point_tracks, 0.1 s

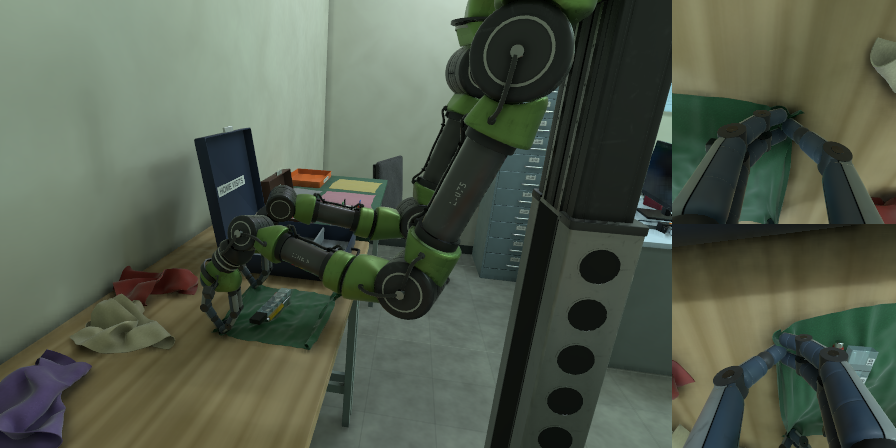R -216 153 1124, -6 95 31, 98 11 -15, 0, tips 0 -6 145, 12 3 147, -12 2 147. L -255 222 940, -6 95 31, -98 -11 14, 0, tips 0 6 147, 12 -6 147, -12 -3 147. Base. Camera 1356, 5 -95 -31
0: (254.1, 238.0, 1.087)
1: (250.7, 279.5, 1.126)
2: (257.8, 280.5, 1.122)
3: (0.000, -0.006, 0.145)
4: (0.012, 0.003, 0.147)
5: (-0.012, 0.002, 0.147)
10: (219.9, 273.4, 0.903)
11: (217.2, 321.6, 0.942)
12: (225.6, 322.8, 0.939)
13: (0.000, 0.006, 0.147)
14: (0.012, -0.006, 0.147)
15: (-0.012, -0.003, 0.147)
base: (0.000, 0.000, 0.000)

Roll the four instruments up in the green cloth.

0: (258.0, 235.5, 1.082)
1: (252.9, 277.1, 1.121)
2: (260.1, 278.3, 1.118)
3: (0.000, 0.025, 0.125)
4: (0.012, -0.022, 0.132)
5: (-0.012, -0.024, 0.132)
10: (224.8, 268.5, 0.899)
11: (220.1, 316.8, 0.938)
12: (228.6, 318.3, 0.935)
13: (0.000, -0.028, 0.124)
14: (0.012, 0.021, 0.132)
15: (-0.012, 0.022, 0.132)
